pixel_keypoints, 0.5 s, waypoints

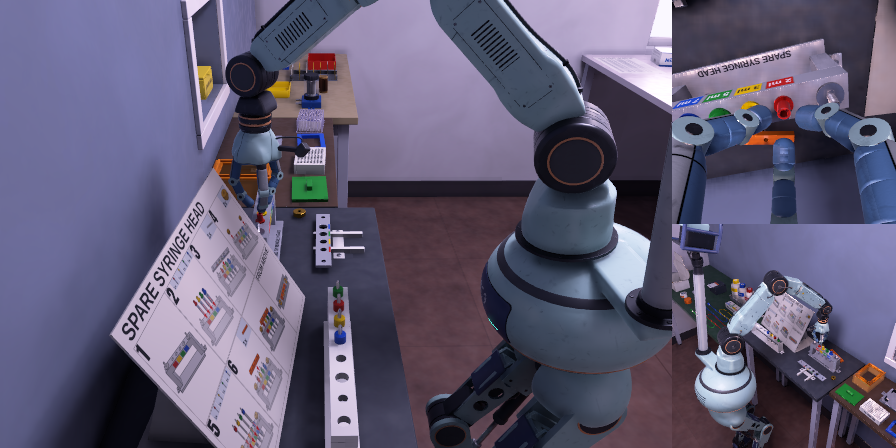R -151 -45 1111, -2 88 47, -66 35 -67, 22, tips 0 -19 146, 16 9 147, -16 9 146. Base. Camera 1452, 1 -87 -49

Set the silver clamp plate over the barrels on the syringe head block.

R445373523458454519437461525t500500500i500500500m499500500 B500500500
